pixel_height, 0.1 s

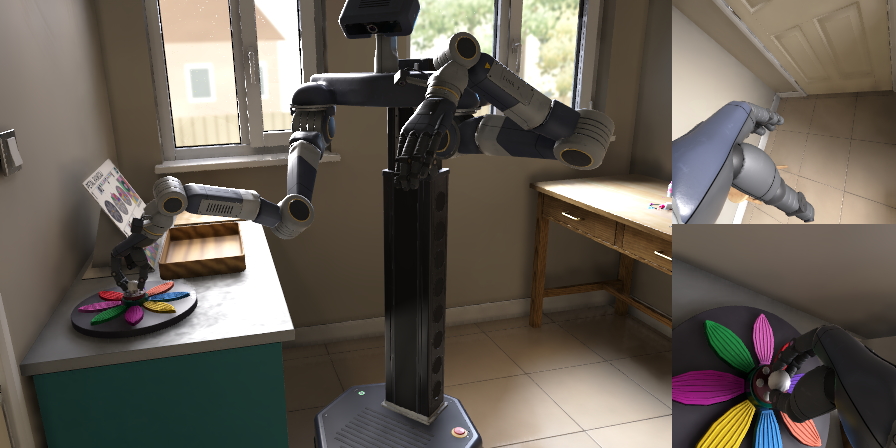R -488 479 1187, 1 100 0, -98 1 19, 18, tips 14 30 124, 24 64 125, 6 63 125, -10 42 56, -22 42 51. L 142 203 983, 0 100 0, 61 0 79, 96, tips 15 12 123, 21 -106 124, 4 -106 125, -13 -107 122, -28 -104 102. Base. Camera 547, -1 28 96, 100 4 0

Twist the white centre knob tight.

R132283069501551500485t502513496i499494498m500494498r500500500l500500500 L417175343500500500500 B500500500
